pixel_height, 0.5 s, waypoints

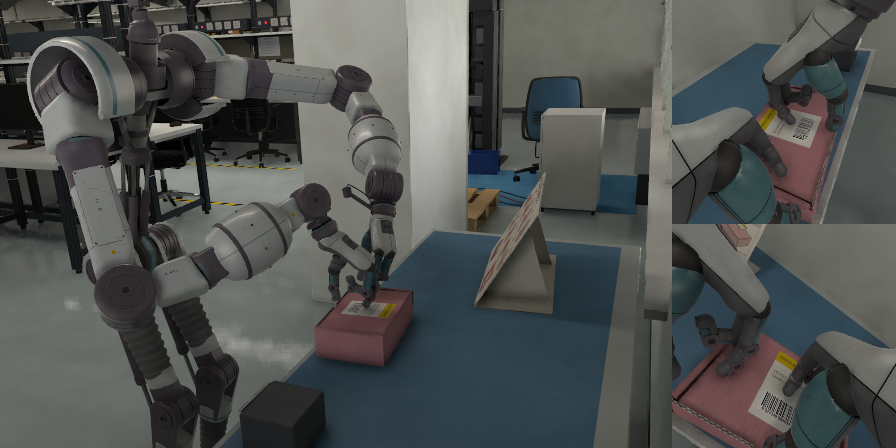R 2 615 1353, -13 99 5, 92 14 -36, 36, tips 22 18 153, 22 93 154, 9 54 93. L 41 618 1464, -37 93 0, -34 -14 93, 21, tips 21 -28 153, 23 -85 154, 9 -54 93. Base. Camera 714, -2 30 95, 100 6 0

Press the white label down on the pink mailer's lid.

R352295107500500502509t500500500i498519500m500499500 L365276099504498500504t500504500i498495500m500500500 B500500500
